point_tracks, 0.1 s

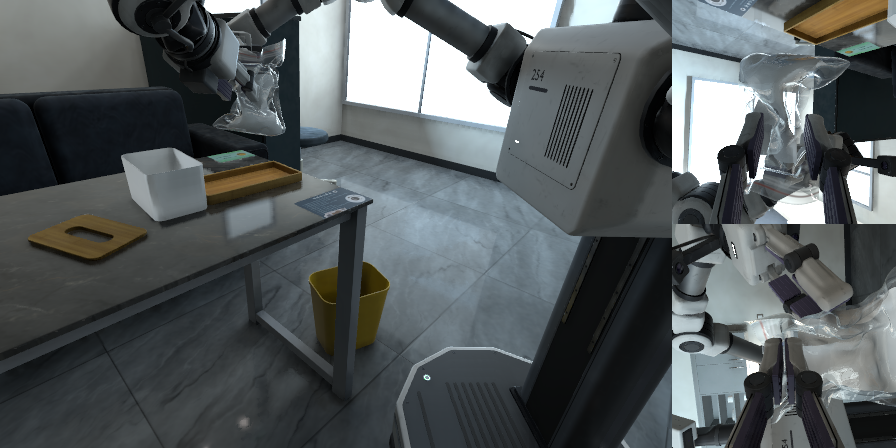R -141 -257 562, 39 50 -77, -7 86 51, 2. L -149 -204 538, 12 7 99, -99 -10 12, 32. Camera 1096, 4 -89 -45
0: (233.5, 52.2, 0.655)
1: (246.0, 53.9, 0.556)
2: (246.8, 68.8, 0.567)
10: (197.3, 44.0, 0.419)
11: (220.9, 88.1, 0.541)
12: (253.5, 89.9, 0.534)

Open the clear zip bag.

0: (233.4, 52.2, 0.655)
1: (246.0, 54.5, 0.557)
2: (246.7, 68.2, 0.567)
10: (198.4, 46.1, 0.422)
11: (221.5, 89.5, 0.544)
12: (254.1, 91.3, 0.537)
